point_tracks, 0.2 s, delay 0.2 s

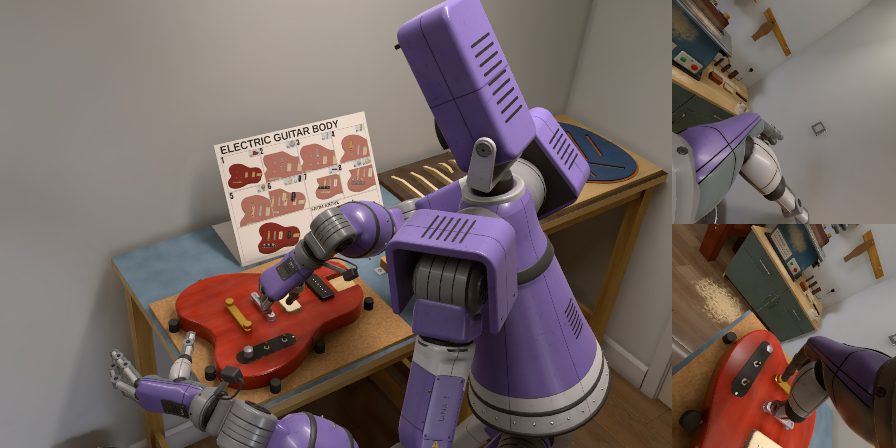R -115 164 1558, -14 53 84, -86 36 -37, 18, tips 15 24 124, 15 71 126, 7 44 74, -10 40 66. L -286 195 1205, -31 -57 76, 95 -24 21, 96, tips 15 12 123, 21 -106 124, 4 -106 125, -13 -107 122. Base. Camera 1181, 5 -81 -58
0: (283.6, 276.2, 1.458)
1: (286.7, 300.2, 1.565)
2: (270.0, 307.6, 1.551)
3: (0.015, 0.024, 0.124)
4: (0.015, 0.071, 0.126)
5: (0.007, 0.044, 0.074)
6: (-0.010, 0.040, 0.066)
10: (163.5, 404.5, 1.113)
11: (189.4, 337.3, 1.216)
12: (115.7, 357.5, 1.193)
13: (0.015, 0.012, 0.123)
14: (0.021, -0.106, 0.124)
15: (0.004, -0.106, 0.125)
16: (-0.013, -0.107, 0.122)
base: (0.000, 0.000, 0.000)

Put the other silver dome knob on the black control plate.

0: (313.1, 245.1, 1.521)
1: (312.9, 270.5, 1.629)
2: (297.1, 277.1, 1.614)
4: (0.015, 0.070, 0.126)
5: (0.007, 0.044, 0.073)
10: (163.6, 404.7, 1.113)
11: (189.4, 337.5, 1.217)
12: (115.8, 357.7, 1.193)
